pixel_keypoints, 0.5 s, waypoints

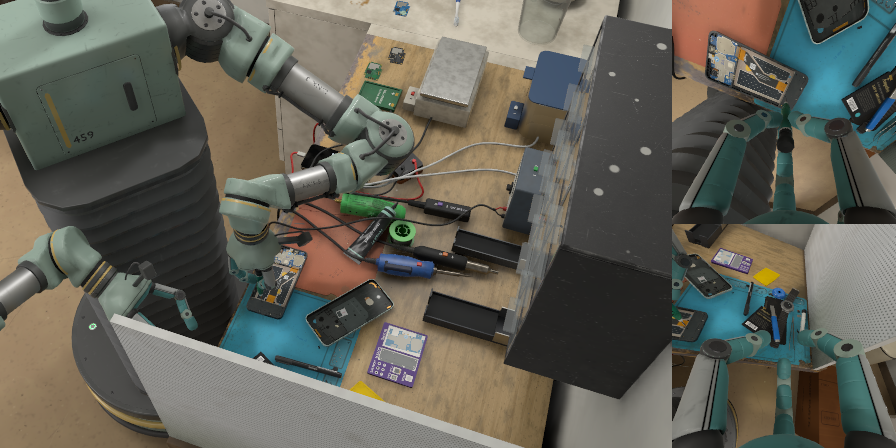R -266 192 1228, 77 61 20, -51 77 -37, 36, tips 0 -26 146, 23 13 147, -22 12 146. L -146 99 1347, -2 58 82, 59 67 -46, 6, tips 0 14 146, 9 -4 147, -8 -3 146. Base. Camera 1259, 1 -58 -82

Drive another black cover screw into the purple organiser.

R287605500355644501334688499t500501500i499500499m500500500 L419527500414594495433564505t501466476i469524469m528522473 B500500500
